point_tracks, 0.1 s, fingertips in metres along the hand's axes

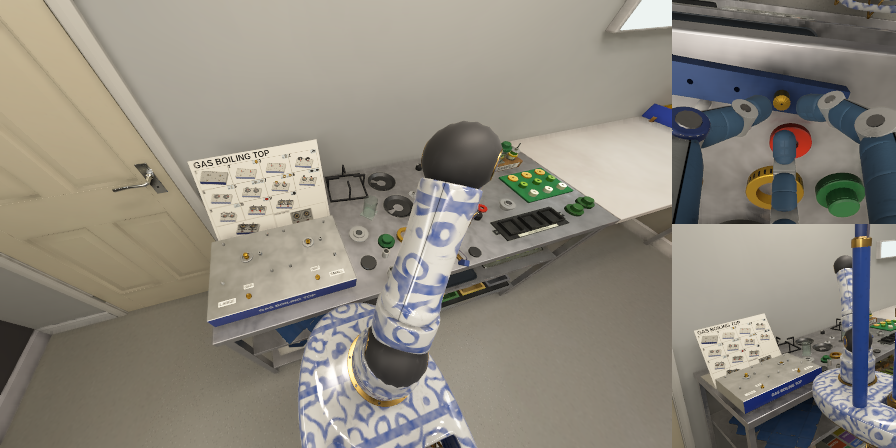R 331 122 781, 0 64 77, -99 -9 8, 22, tips 0 -19 146, 17 9 146, -16 10 146. Base. Camera 1595, 0 -64 -77
0: (442.5, 237.7, 0.689)
1: (436.1, 258.7, 0.779)
2: (423.8, 257.5, 0.782)
3 thumb: (0.000, -0.019, 0.146)
4 index: (0.017, 0.009, 0.146)
5 middle: (-0.016, 0.010, 0.146)
base: (0.000, 0.000, 0.000)

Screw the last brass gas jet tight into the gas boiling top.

0: (442.4, 238.0, 0.690)
1: (436.0, 258.9, 0.780)
2: (423.7, 257.8, 0.783)
4 index: (0.016, 0.009, 0.146)
5 middle: (-0.017, 0.010, 0.146)
